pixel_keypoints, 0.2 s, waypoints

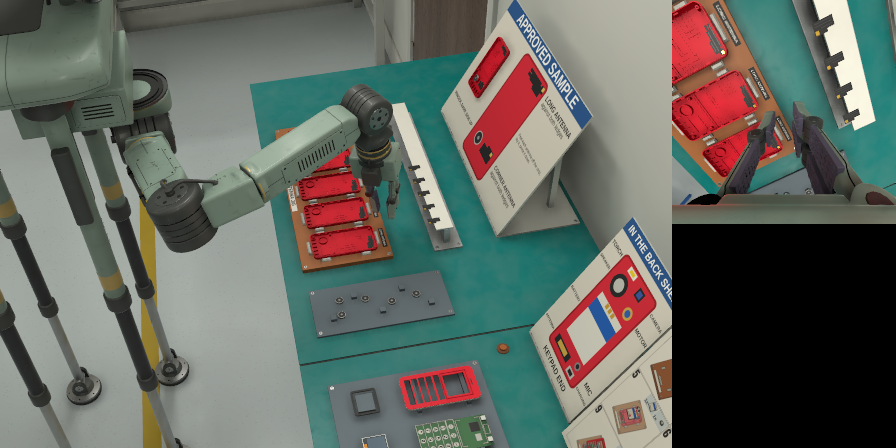R 93 -39 1662, 16 65 75, 95 10 -29, 22. Base. Camera 1203, -5 -72 -70

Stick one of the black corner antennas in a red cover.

R541393505540452507560459505 B500500500
